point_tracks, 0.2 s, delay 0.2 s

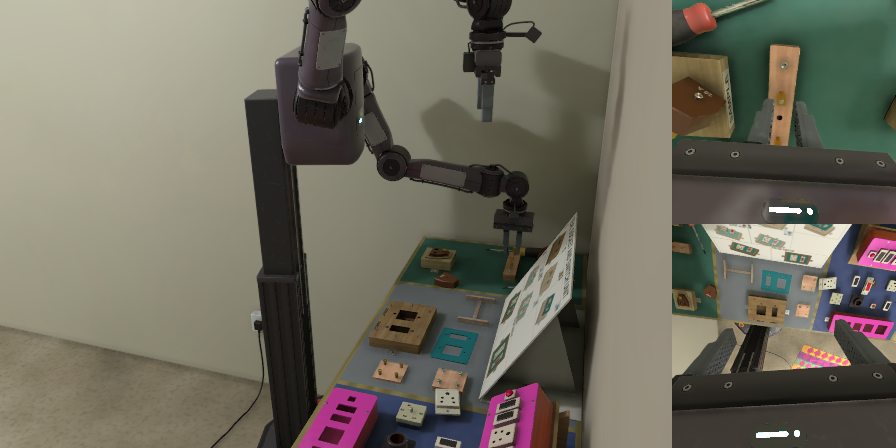R 303 -234 1216, 5 92 38, -15 39 -91, 110. L 531 78 1802, 5 92 39, -93 -11 36, 22. Base. Camera 870, -6 -92 -38
0: (486.0, 47.3, 1.170)
1: (481.2, 101.8, 1.275)
2: (486.0, 115.4, 1.157)
10: (513.4, 212.1, 1.755)
11: (503.5, 248.0, 1.809)
12: (517.9, 249.7, 1.794)
base: (0.000, 0.000, 0.000)

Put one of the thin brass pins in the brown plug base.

0: (485.2, 47.0, 1.170)
1: (480.5, 101.4, 1.275)
2: (485.2, 115.1, 1.157)
10: (513.9, 213.5, 1.757)
11: (504.4, 249.5, 1.811)
12: (518.8, 251.0, 1.796)
